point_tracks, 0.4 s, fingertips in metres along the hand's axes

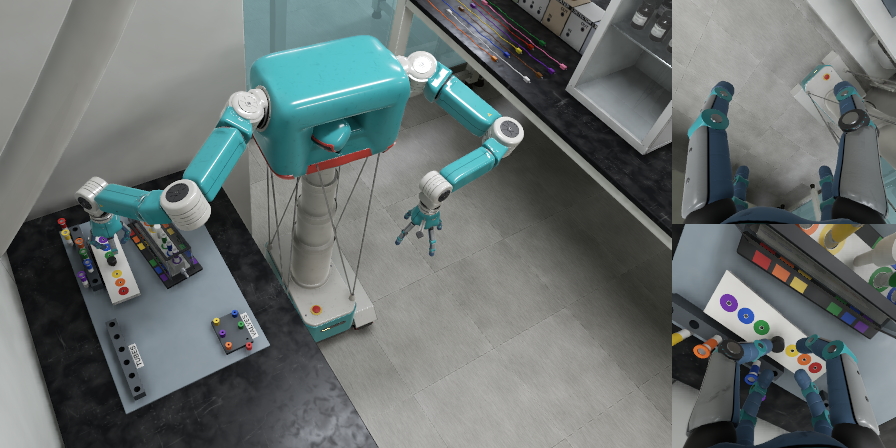R -637 55 1615, -9 61 79, 42 74 -53, 39, tips 0 -26 123, 26 0 123, 0 26 123, -26 0 123. L 249 31 1696, -9 61 79, -90 29 -33, 126, tips 0 73 123, 73 0 123, 0 -73 123, -73 0 123. Base. Camera 1483, 9 -61 -79
0: (102.0, 216.0, 1.521)
1: (109.8, 234.4, 1.631)
2: (114.2, 250.0, 1.600)
3 thumb: (0.000, -0.026, 0.123)
4 index: (0.026, 0.000, 0.123)
5 middle: (0.000, 0.026, 0.123)
6 ring: (-0.026, 0.000, 0.123)
10: (426.9, 208.1, 1.601)
11: (397.1, 240.8, 1.671)
12: (438.4, 226.1, 1.720)
13 thumb: (0.000, 0.073, 0.123)
14 index: (0.073, 0.000, 0.123)
15 middle: (0.000, -0.073, 0.123)
16 ring: (-0.073, 0.000, 0.123)
base: (0.000, 0.000, 0.000)

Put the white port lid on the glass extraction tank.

0: (97.4, 224.3, 1.534)
1: (111.2, 241.5, 1.647)
2: (103.8, 258.1, 1.610)
4 index: (0.026, 0.000, 0.124)
10: (426.8, 208.1, 1.601)
11: (397.1, 240.7, 1.671)
12: (438.4, 226.1, 1.720)
